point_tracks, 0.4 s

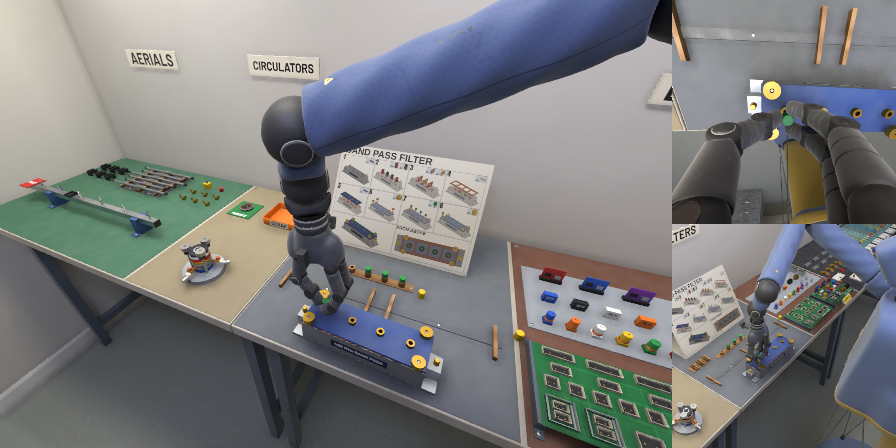R -26 153 611, 9 84 53, 90 17 -41, 2, tips 0 -13 176, 15 12 178, -15 12 177. Camera 577, 0 -82 -57
0: (315.1, 251.5, 0.547)
1: (317.5, 296.2, 0.616)
2: (327.0, 299.1, 0.607)
3: (0.000, -0.013, 0.176)
4: (0.015, 0.012, 0.178)
5: (-0.015, 0.012, 0.177)

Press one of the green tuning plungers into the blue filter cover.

0: (315.4, 257.3, 0.555)
1: (318.4, 300.8, 0.623)
2: (326.9, 303.4, 0.615)
3: (0.000, -0.007, 0.174)
4: (0.015, 0.006, 0.176)
5: (-0.015, 0.008, 0.176)
